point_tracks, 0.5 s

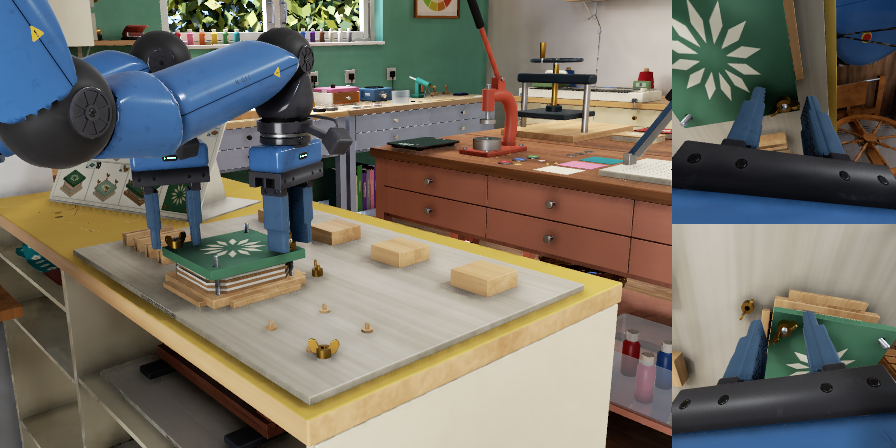R -59 17 884, 3 97 26, -51 23 -82, 40. L -211 16 902, 2 97 26, -96 10 -28, 40. Base. Camera 1163, -2 -97 -25
0: (284.8, 143.6, 0.853)
1: (301.9, 230.7, 0.908)
2: (275.5, 242.2, 0.859)
10: (166.8, 144.3, 0.871)
11: (151.4, 237.5, 0.893)
12: (197.7, 232.9, 0.910)
base: (0.000, 0.000, 0.000)

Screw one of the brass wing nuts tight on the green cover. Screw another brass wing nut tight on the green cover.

0: (284.7, 143.8, 0.853)
1: (281.7, 233.0, 0.901)
2: (296.9, 240.1, 0.867)
10: (167.5, 144.8, 0.871)
11: (168.8, 240.1, 0.882)
12: (181.2, 231.4, 0.922)
